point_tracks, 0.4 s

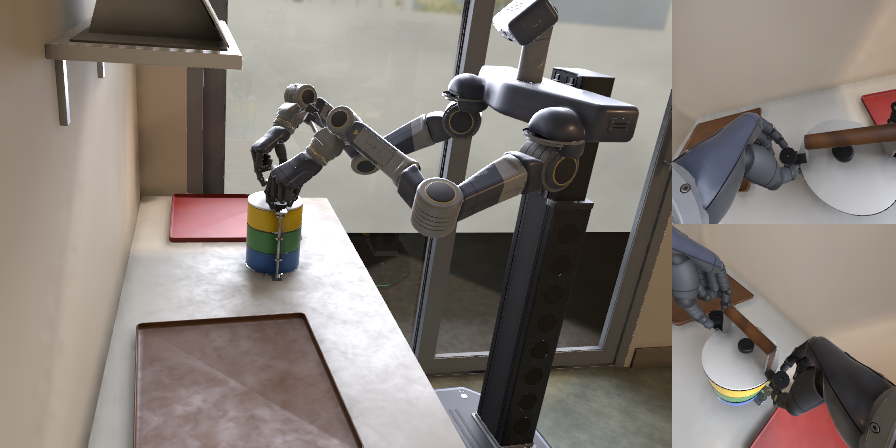R -166 -112 1601, 7 98 18, -84 15 -52, 17, tips 14 25 124, 16 70 126, 7 43 70, -10 40 61, -21 39 55. L -127 -48 1449, -22 80 56, 83 -14 53, 16, tips 16 -25 125, 15 -69 125, 6 -44 68, -10 -40 60, -22 -40 55. Base. Camera 706, 9 -92 -37
0: (266.3, 132.1, 1.580)
1: (276.6, 178.4, 1.611)
2: (263.9, 180.0, 1.591)
3: (0.014, 0.025, 0.124)
4: (0.016, 0.070, 0.126)
5: (0.007, 0.043, 0.070)
6: (-0.010, 0.040, 0.061)
7: (-0.021, 0.039, 0.055)
10: (289.5, 158.0, 1.382)
11: (287.0, 201.3, 1.459)
12: (273.3, 203.2, 1.439)
13: (0.016, -0.025, 0.125)
14: (0.015, -0.069, 0.125)
15: (0.006, -0.044, 0.068)
16: (-0.010, -0.040, 0.060)
17: (-0.022, -0.040, 0.055)
base: (0.000, 0.000, 0.000)

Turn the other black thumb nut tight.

0: (263.2, 132.0, 1.575)
1: (274.9, 177.5, 1.614)
2: (264.6, 180.2, 1.586)
3: (0.015, 0.024, 0.124)
4: (0.015, 0.069, 0.126)
5: (0.007, 0.043, 0.074)
6: (-0.010, 0.040, 0.064)
7: (-0.021, 0.039, 0.059)
10: (293.1, 157.1, 1.390)
11: (286.0, 200.4, 1.464)
12: (274.7, 203.8, 1.436)
13: (0.016, -0.024, 0.124)
14: (0.015, -0.070, 0.125)
15: (0.006, -0.043, 0.072)
16: (-0.010, -0.040, 0.064)
17: (-0.021, -0.040, 0.059)
